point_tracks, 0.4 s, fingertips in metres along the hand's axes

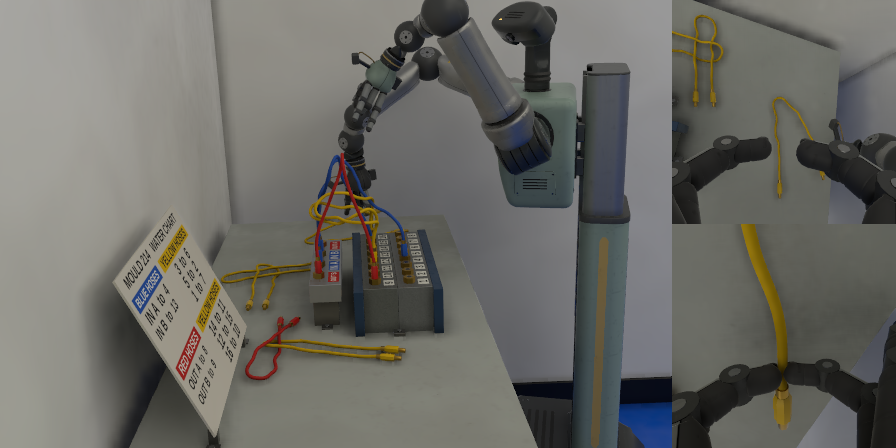R 84 -25 2414, 17 94 29, -36 -22 91, 1, tips 0 -11 127, 23 86 142, 0 7 131, -23 85 143. L 50 -296 2087, -56 72 40, -8 -53 84, 17, tips 0 18 129, 23 -102 129, 0 -16 131, -23 -101 131. Base. Camera 726, -5 -95 -30
0: (356.6, 176.2, 2.379)
1: (364.4, 215.3, 2.405)
2: (361.7, 213.8, 2.424)
3 thumb: (0.000, -0.011, 0.127)
4 index: (0.023, 0.086, 0.142)
5 middle: (0.000, 0.007, 0.131)
6 ring: (-0.023, 0.085, 0.143)
10: (381.7, 72.1, 2.039)
11: (353.7, 106.0, 2.102)
12: (355.2, 111.9, 2.072)
13 thumb: (0.000, 0.018, 0.129)
14 index: (0.023, -0.102, 0.129)
15 middle: (0.000, -0.016, 0.131)
16 ring: (-0.023, -0.101, 0.131)
base: (0.000, 0.000, 0.000)

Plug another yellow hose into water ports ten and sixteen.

0: (350.8, 174.5, 2.412)
1: (363.2, 212.7, 2.405)
2: (362.4, 212.8, 2.425)
3 thumb: (0.000, -0.003, 0.124)
4 index: (0.023, 0.088, 0.140)
5 middle: (0.000, -0.008, 0.122)
6 ring: (-0.023, 0.088, 0.141)
10: (387.3, 86.2, 2.101)
11: (372.2, 126.7, 2.162)
12: (374.8, 131.1, 2.129)
14 index: (0.023, -0.103, 0.129)
16 ring: (-0.023, -0.103, 0.129)
